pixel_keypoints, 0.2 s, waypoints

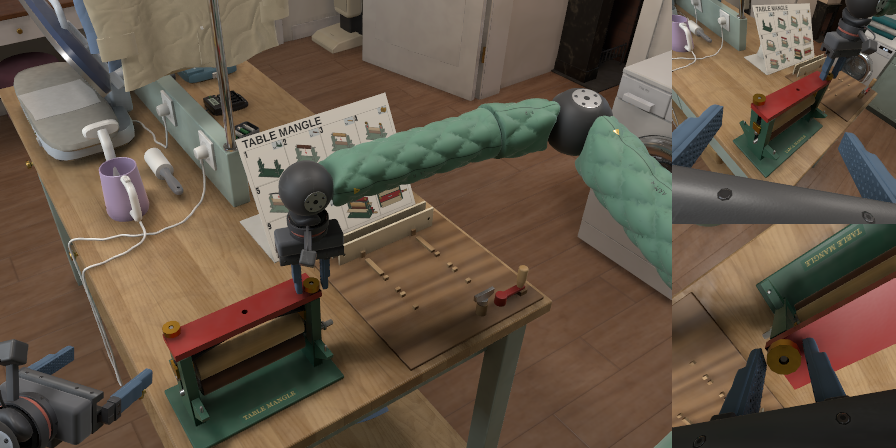R -44 106 1167, 2 78 62, -97 17 -19, 36. L -302 187 847, 31 -25 92, 94 19 -27, 110. Base. Camera 1032, -1 -79 -62

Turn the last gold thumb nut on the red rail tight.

R472509501490583501459592500 L201785500 B500500500
